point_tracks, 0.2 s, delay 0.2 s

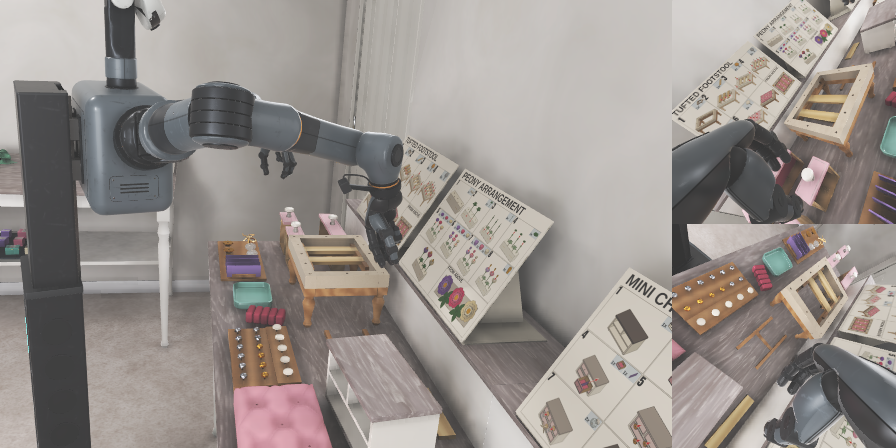R 108 68 1239, 30 95 -8, -19 14 97, 44, tips 17 17 124, 26 77 125, 6 77 125, -13 40 67. L -186 -160 1870, -8 95 31, -95 -17 27, 42, tips 17 -17 123, 26 -76 125, 6 -76 124, -13 -41 66. Base. Camera 759, 8 -95 -32
0: (370.3, 200.6, 1.248)
1: (392.5, 255.2, 1.208)
2: (383.9, 258.0, 1.269)
3: (0.017, 0.017, 0.124)
4: (0.026, 0.077, 0.125)
5: (0.006, 0.077, 0.125)
6: (-0.013, 0.040, 0.067)
10: (276.4, 132.0, 1.833)
11: (265.2, 169.5, 1.879)
12: (283.9, 172.4, 1.862)
13: (0.017, -0.017, 0.123)
14: (0.026, -0.076, 0.125)
15: (0.006, -0.076, 0.124)
16: (-0.013, -0.041, 0.066)
base: (0.000, 0.000, 0.000)

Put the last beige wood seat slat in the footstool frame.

0: (387.6, 236.7, 1.195)
1: (420.1, 290.2, 1.148)
2: (407.4, 295.6, 1.207)
3: (0.017, 0.016, 0.124)
6: (-0.013, 0.040, 0.066)
10: (276.6, 132.0, 1.833)
11: (265.3, 169.5, 1.879)
12: (283.9, 172.4, 1.862)
